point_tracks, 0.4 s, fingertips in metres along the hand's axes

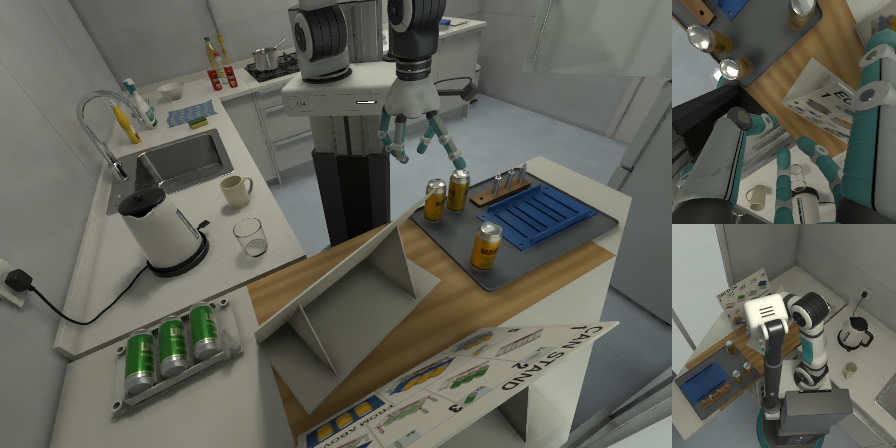R 154 -153 632, 12 73 67, -93 33 -18, 36, tips 0 -26 147, 112 -36 130, 15 21 146, -15 21 146, -113 -37 129. Camera 637, -13 -73 -67
0: (411.3, 91.1, 0.552)
1: (420.4, 146.2, 0.637)
2: (396.9, 153.7, 0.627)
3 thumb: (0.000, -0.026, 0.147)
4 index: (0.112, -0.036, 0.130)
5 middle: (0.015, 0.021, 0.146)
6 ring: (-0.015, 0.021, 0.146)
7 little: (-0.113, -0.037, 0.129)

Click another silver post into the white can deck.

0: (450.9, 86.0, 0.596)
1: (452.7, 136.9, 0.686)
2: (435.1, 145.9, 0.667)
3 thumb: (0.000, -0.025, 0.146)
